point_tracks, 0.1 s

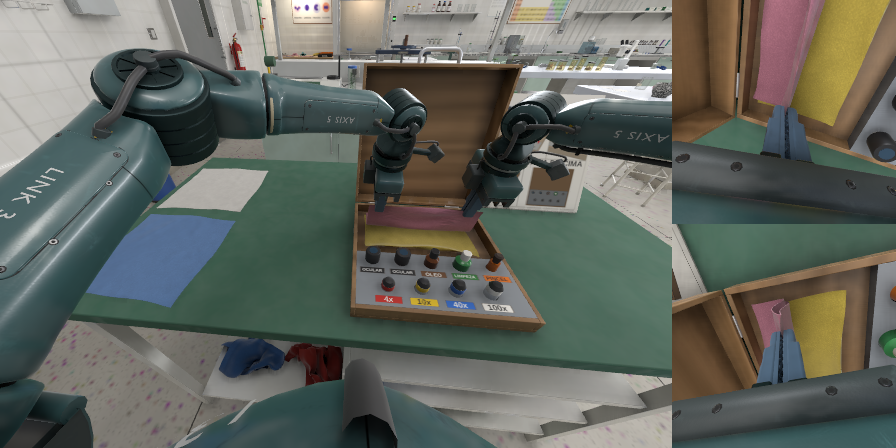R 295 -31 498, 2 60 80, -8 80 -60, 2. L 100 -43 514, 0 59 81, -10 80 -59, 2. Base. Head 6 40. Camera 1181, 0 -77 -64
0: (497.9, 165.7, 0.403)
1: (466.4, 205.6, 0.505)
2: (469.2, 213.1, 0.492)
10: (388.6, 161.5, 0.417)
11: (378.8, 207.7, 0.508)
12: (378.6, 200.5, 0.520)
base: (0.000, 0.000, 0.000)
head: (0.098, 0.700)

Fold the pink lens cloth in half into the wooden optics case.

0: (497.8, 169.2, 0.402)
1: (466.4, 208.8, 0.504)
2: (469.0, 215.7, 0.492)
10: (388.1, 164.3, 0.417)
11: (378.4, 210.0, 0.507)
12: (378.2, 203.4, 0.519)
